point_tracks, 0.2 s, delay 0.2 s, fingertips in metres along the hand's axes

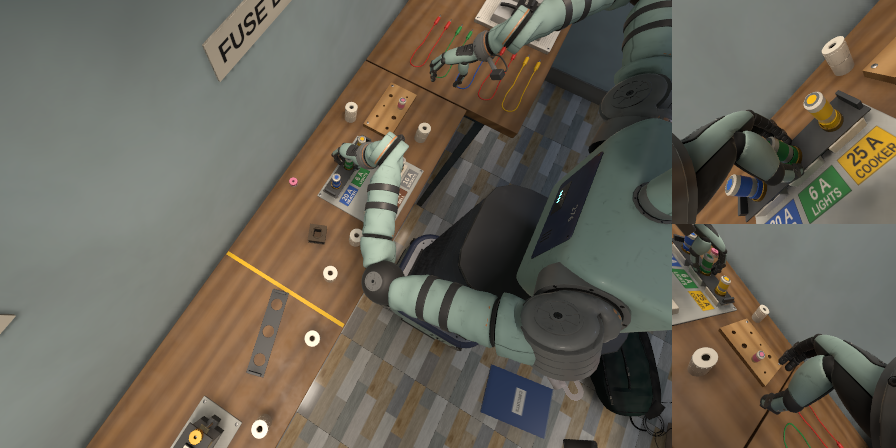R 293 -387 869, -2 30 95, -93 -36 9, 47, tips 12 10 105, 18 69 106, 3 69 106. L 36 -170 910, -3 28 96, 85 51 -12, 30, tips 13 -18 104, 18 -60 105, 3 -62 105. Base. Camera 860, 2 -30 -95
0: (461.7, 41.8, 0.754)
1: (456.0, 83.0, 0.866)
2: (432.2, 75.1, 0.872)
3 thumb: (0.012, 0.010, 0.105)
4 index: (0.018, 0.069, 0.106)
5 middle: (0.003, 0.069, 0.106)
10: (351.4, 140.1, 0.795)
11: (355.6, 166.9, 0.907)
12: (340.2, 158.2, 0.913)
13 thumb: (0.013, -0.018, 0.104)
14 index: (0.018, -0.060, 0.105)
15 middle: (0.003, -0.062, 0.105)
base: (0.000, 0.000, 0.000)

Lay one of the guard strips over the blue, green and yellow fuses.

0: (461.6, 41.8, 0.754)
1: (456.1, 83.0, 0.866)
2: (432.1, 75.1, 0.872)
10: (351.4, 141.2, 0.799)
11: (353.2, 166.4, 0.912)
12: (342.5, 160.3, 0.916)
13 thumb: (0.013, -0.024, 0.103)
14 index: (0.018, -0.058, 0.104)
15 middle: (0.003, -0.061, 0.104)
